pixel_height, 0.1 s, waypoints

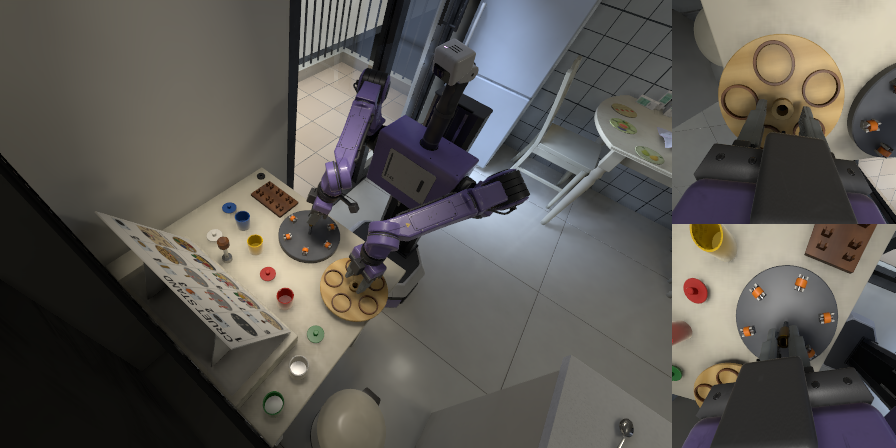R 32 775 615, -26 97 4, 15 0 99, 17. L 170 810 422, -15 98 -9, -54 0 84, 48. Base. Camera 885, 11 79 61, 99 -14 0

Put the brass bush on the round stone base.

R312219101500500500483 L355280075501499499500 B501500500
